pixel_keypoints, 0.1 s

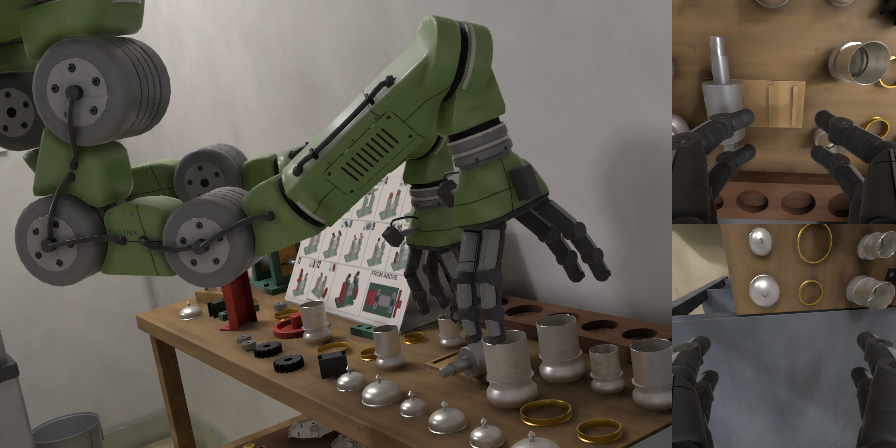R 201 75 863, 37 92 10, 81 -37 46, 126, tips 18 -74 147, 18 74 147, -18 74 147, -18 -74 147. L 163 117 1240, 17 97 17, -53 -5 85, 53, tips 19 35 146, 18 -35 147, -18 -35 146, -18 35 146. Base. Camera 430, -17 -97 -16

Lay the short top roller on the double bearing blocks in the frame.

R656443501645655501746566501i500500500m500500500r500500500 L597500501594614502629625499t500500500i500500500m500501500r500500500 B500461500
